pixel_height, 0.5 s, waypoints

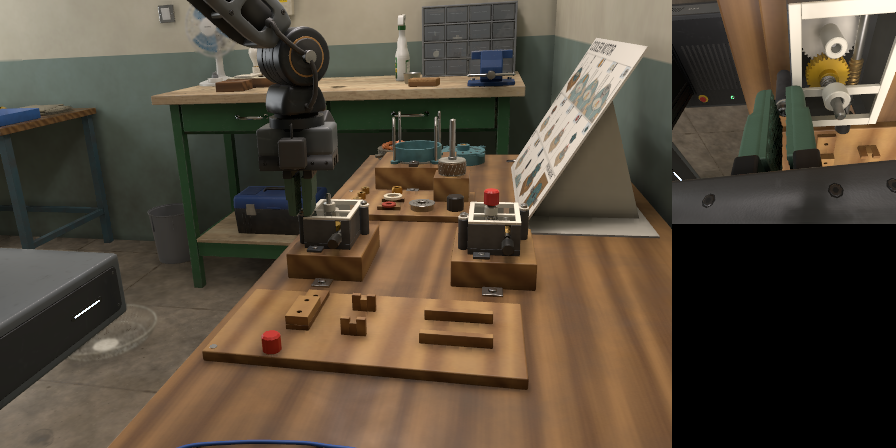R -56 218 761, -1 100 -1, 99 1 -13, 8. Base. Camera 308, -2 31 95, 100 5 0

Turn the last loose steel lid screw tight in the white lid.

R302202091500576500515 B500500500
